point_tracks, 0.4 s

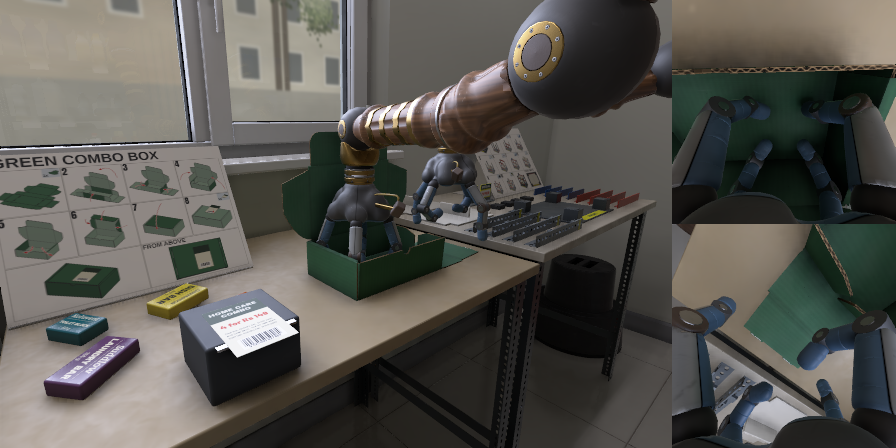R 277 3 914, 4 96 28, -60 -20 78, 172, tips 0 -97 179, 34 0 132, 0 95 179, -34 0 132. L 48 93 769, 1 97 24, -15 24 -96, 67, tips 0 46 177, 41 1 176, 0 -40 176, -42 0 176. Base. Camera 1067, -1 -97 -26
0: (448.2, 176.4, 0.881)
1: (480.9, 232.7, 0.839)
2: (416.4, 217.0, 0.989)
3: (0.000, -0.097, 0.179)
4: (0.034, 0.000, 0.132)
5: (0.000, 0.095, 0.179)
6: (-0.034, 0.000, 0.132)
10: (358.2, 211.2, 0.740)
11: (355.8, 274.9, 0.727)
12: (359.7, 260.1, 0.811)
13: (0.000, 0.046, 0.177)
14: (0.041, 0.001, 0.176)
15: (0.000, -0.040, 0.176)
16: (-0.042, 0.000, 0.176)
base: (0.000, 0.000, 0.000)

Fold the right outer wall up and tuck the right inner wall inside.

0: (446.3, 194.7, 0.893)
1: (478.6, 250.9, 0.852)
2: (414.9, 232.9, 1.001)
4: (0.035, 0.000, 0.132)
5: (0.000, 0.095, 0.178)
10: (358.9, 218.2, 0.740)
11: (356.5, 282.9, 0.725)
12: (360.7, 265.1, 0.817)
13: (0.000, 0.047, 0.179)
14: (0.047, 0.001, 0.178)
15: (0.000, -0.047, 0.179)
16: (-0.048, 0.000, 0.178)
